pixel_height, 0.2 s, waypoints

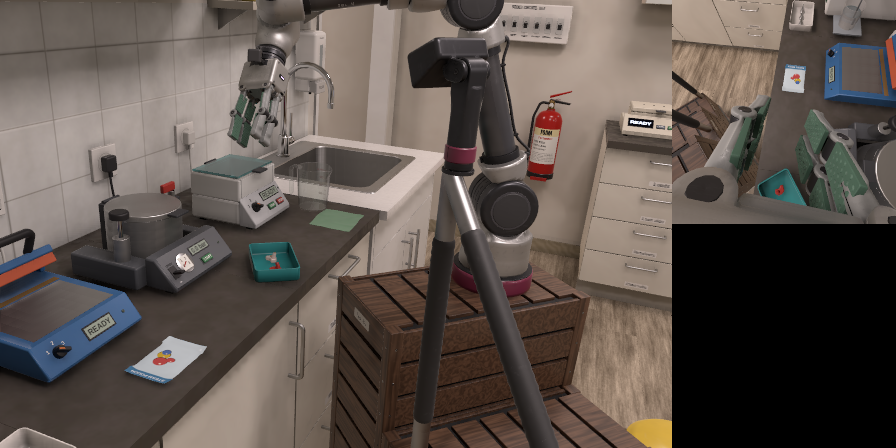R -151 257 1125, -16 78 -61, -87 19 46, 40. Camera 598, 2 36 93, 100 -5 0

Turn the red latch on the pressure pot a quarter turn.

R233133325493506507500
